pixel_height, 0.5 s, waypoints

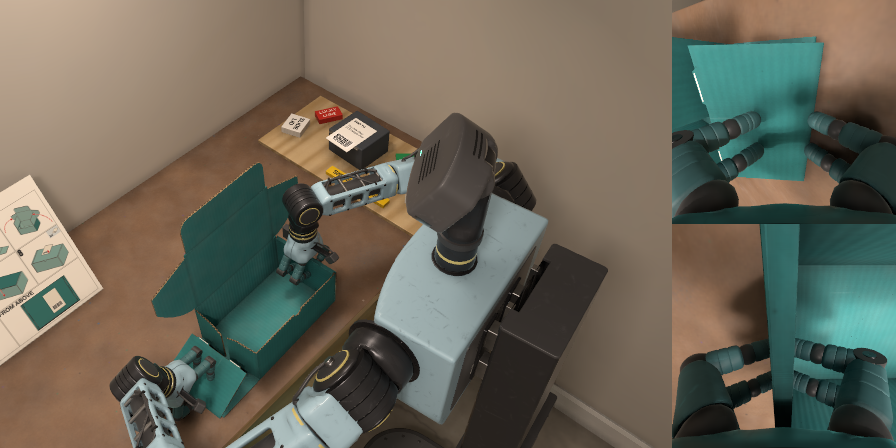R -49 1270 996, 0 100 0, -61 0 -79, 5, tips 19 -12 107, 19 10 107, -19 10 107, -19 -11 108. L -253 1297 727, 34 83 44, -50 56 -66, 41, tips 18 29 113, 19 -29 113, -19 -28 113, -19 29 113. Base. Camera 1311, 1 74 67, 100 -2 0

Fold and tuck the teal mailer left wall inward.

R303272041500500500495t500502499i500496497m500495497r500506496 L198373051529499478496t500497500i500505498m500505498r500495499 B500500500
